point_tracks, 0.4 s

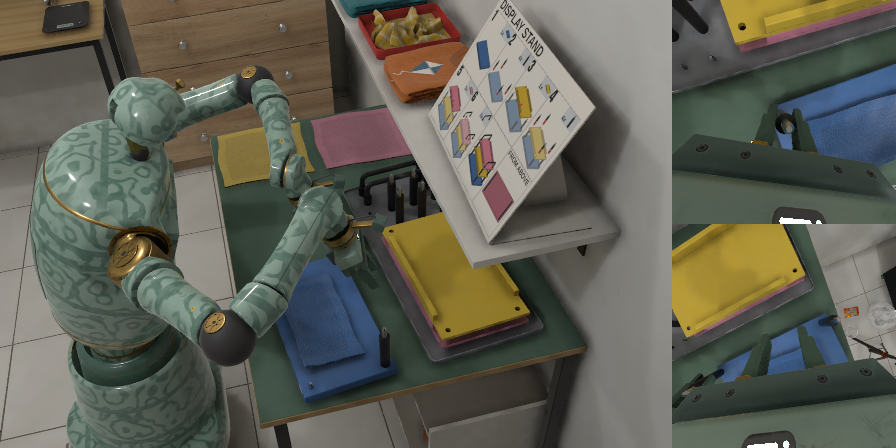R 72 101 1430, 48 62 61, 7 67 -74, 38. L -4 32 1659, 48 70 53, -21 67 -71, 21. Base. Camera 1237, -7 -74 -67
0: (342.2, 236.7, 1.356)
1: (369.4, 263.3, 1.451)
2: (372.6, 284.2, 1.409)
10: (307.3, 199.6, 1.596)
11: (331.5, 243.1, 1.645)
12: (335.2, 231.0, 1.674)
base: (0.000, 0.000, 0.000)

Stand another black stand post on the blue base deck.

0: (342.5, 236.9, 1.357)
1: (369.7, 263.5, 1.452)
2: (372.9, 284.4, 1.409)
10: (307.6, 200.5, 1.598)
11: (332.8, 240.9, 1.654)
12: (334.7, 234.8, 1.668)
